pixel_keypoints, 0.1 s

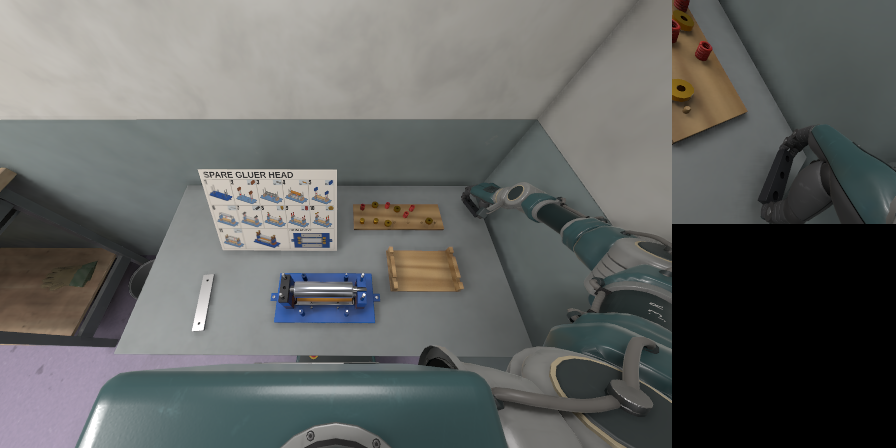R 504 -64 822, 22 42 88, -34 -81 48, 68, tips 15 5 125, 24 89 126, 7 89 125, -10 43 56, -22 42 51. Base. Head 0 60. Camera 735, 0 -50 -86

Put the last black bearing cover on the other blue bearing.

R646439443640482453628457447t501533496i499485500m499481497r500500500l501500500 B500500500
